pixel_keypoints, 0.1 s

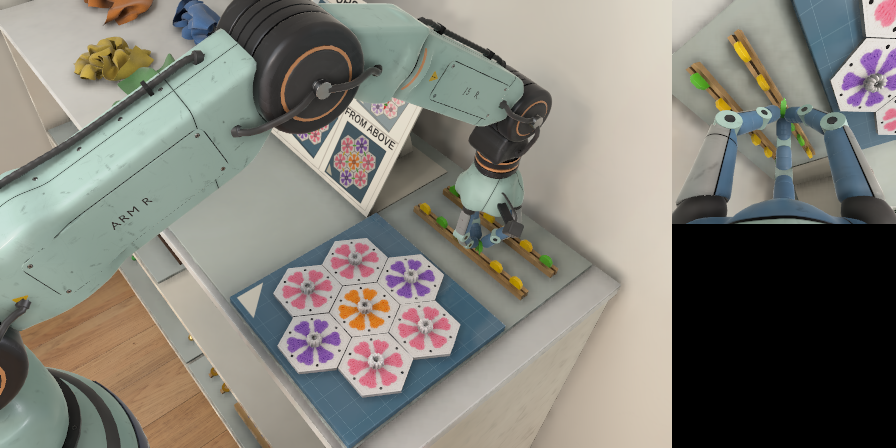R 218 21 951, 1 68 73, -93 -26 25, 4, tips 0 -13 145, 8 5 144, -7 4 143. Base. Camera 776, -1 -68 -73

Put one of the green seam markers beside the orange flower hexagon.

R634444467628534470615530468t500501500i497499499m501500500 B500500500
